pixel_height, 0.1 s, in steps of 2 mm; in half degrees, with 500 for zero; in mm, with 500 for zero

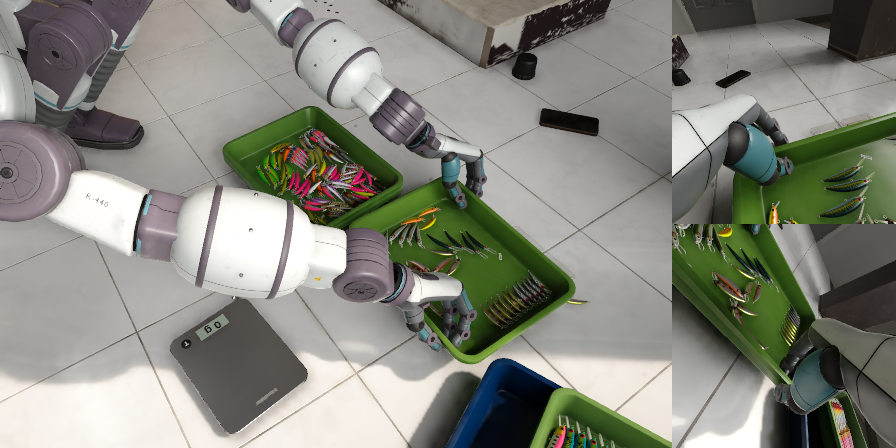R 171 802 433, 25 90 -37, 85 -2 53, 7, tips 22 47 152, 30 74 154, 6 74 153. L 268 809 769, 22 90 -37, -85 -1 -53, 0, tips 21 -50 153, 30 -72 154, 6 -66 154. Camera 877, -1 76 65, 100 1 0

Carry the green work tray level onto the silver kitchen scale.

R441336040500500500493t501512496i500490497m500497499 L464196037500500500500t502485494i500507498m501508496
